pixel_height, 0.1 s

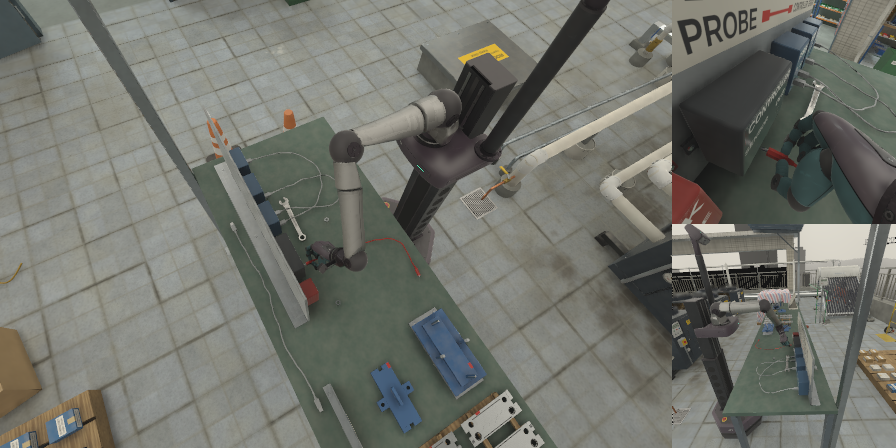R -36 1184 410, -36 91 -18, -52 -4 85, 1, tips 19 35 106, 19 56 109, 6 45 62, -11 43 56, -22 42 51. Base. Camera 1227, 4 90 43, 100 -5 0

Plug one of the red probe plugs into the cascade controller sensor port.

R311261043500500500499t501509496i501492495m500500500r500499500l500500500 B500500500
